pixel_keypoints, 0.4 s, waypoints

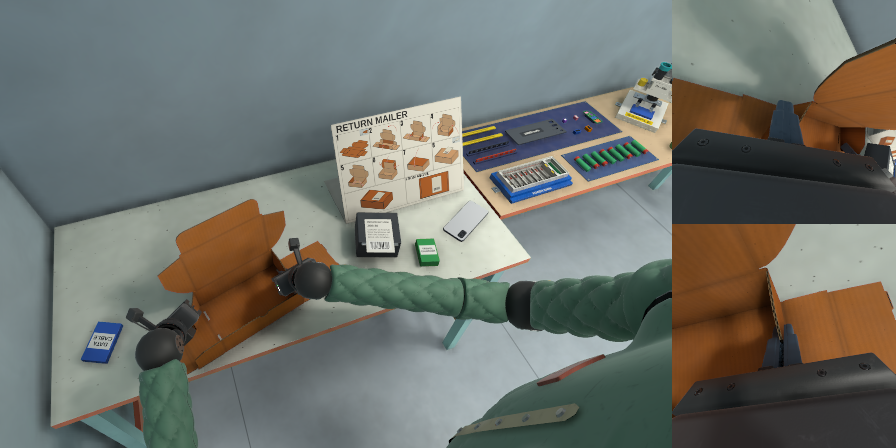R -139 135 1137, -42 4 90, 80 -44 40, 3. L -370 209 1033, -11 -20 97, 72 -69 -6, 0. Base. Camera 1007, 4 -62 -78

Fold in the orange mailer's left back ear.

R463579502447575504451572501 L365644516377609514373617514 B500500500
